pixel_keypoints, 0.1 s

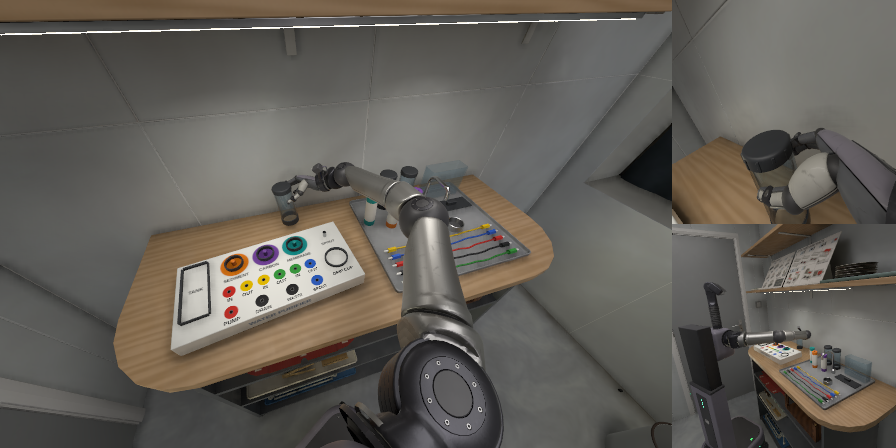R -156 -86 708, -73 68 2, -52 -58 63, 48, tips 13 13 105, 19 74 106, 6 74 105, -9 36 47. Base. Head -43 45. Camera 1412, 0 -71 -70

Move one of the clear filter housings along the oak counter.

R476427523452470516445457500t502529492i499485499m500484497r500500500 B500500500
